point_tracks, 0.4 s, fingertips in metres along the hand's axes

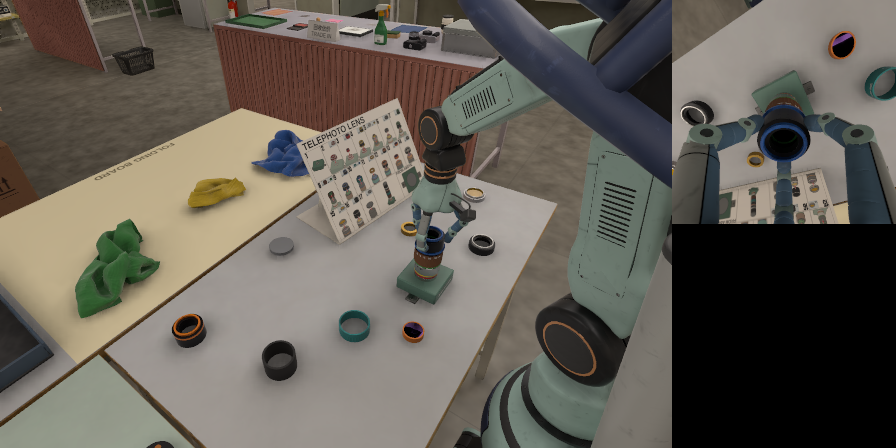R 201 28 860, 4 79 62, -100 -1 7, 50, tips 0 -33 146, 29 17 146, -29 17 146. Base. Camera 701, -4 -79 -62
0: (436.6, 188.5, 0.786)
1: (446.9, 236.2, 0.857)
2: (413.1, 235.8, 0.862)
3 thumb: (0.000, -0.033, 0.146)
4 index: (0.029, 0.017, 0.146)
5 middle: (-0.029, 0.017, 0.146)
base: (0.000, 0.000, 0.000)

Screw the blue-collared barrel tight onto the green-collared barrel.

0: (436.6, 188.4, 0.786)
1: (440.2, 242.5, 0.842)
2: (420.0, 229.7, 0.877)
3 thumb: (0.000, -0.017, 0.140)
4 index: (0.006, 0.004, 0.136)
5 middle: (-0.005, 0.004, 0.136)
